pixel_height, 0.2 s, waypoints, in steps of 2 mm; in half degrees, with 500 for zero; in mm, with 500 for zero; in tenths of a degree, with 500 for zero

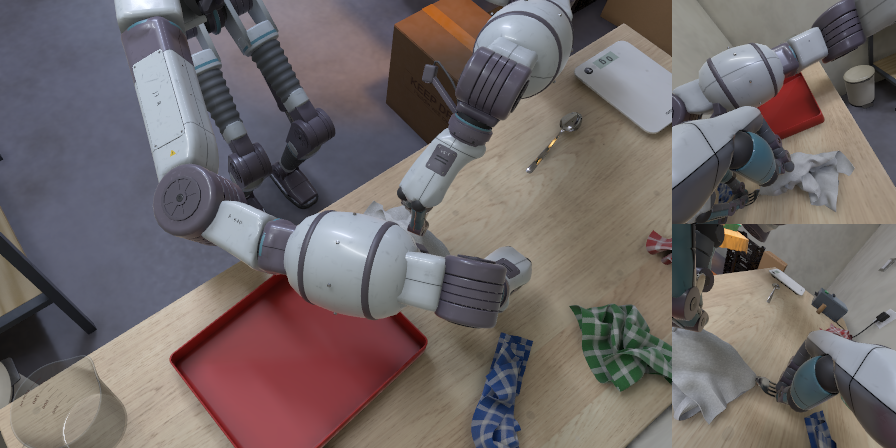R 255 918 390, 1 100 -1, 79 -1 61, 0, tips 20 49 153, 28 59 153, 7 53 147. L 137 839 507, 0 100 0, 59 0 81, 0, tips 16 -62 148, 30 -53 151, 4 -67 156. Base. Camera 1790, 0 87 50, 100 0 0

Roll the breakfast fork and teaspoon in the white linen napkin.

R484306422501501501500t506535484i501483492m500503503 L416213475499502500501t509481491i498514492m503516492 B501500500
